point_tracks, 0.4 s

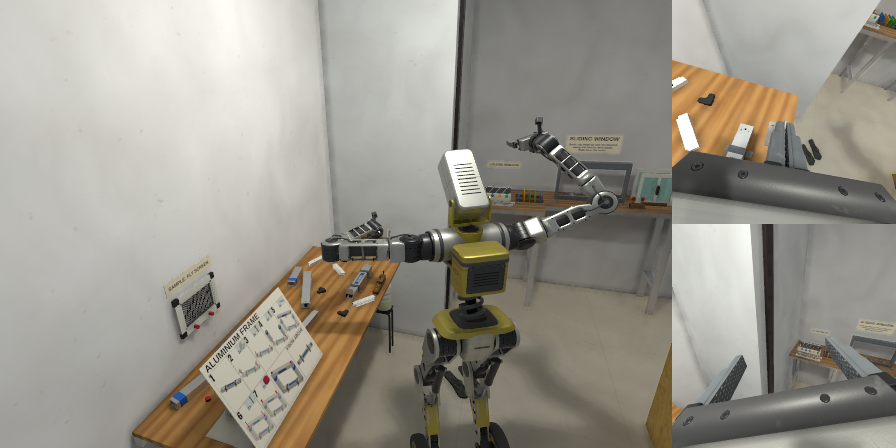R 805 -371 1732, -2 -32 95, 95 -32 -8, 110. L 222 75 1966, 28 29 92, 95 7 -31, 2. Base. Camera 1061, -6 -92 -39
0: (535.1, 140.8, 1.619)
1: (506.6, 142.2, 1.738)
2: (536.2, 132.2, 1.727)
10: (375.6, 231.6, 1.856)
11: (382.4, 238.4, 1.963)
12: (378.0, 238.0, 1.969)
base: (0.000, 0.000, 0.000)

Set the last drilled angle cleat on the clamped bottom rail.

10: (379.0, 228.9, 1.873)
11: (378.3, 235.4, 1.989)
12: (374.3, 235.8, 1.988)
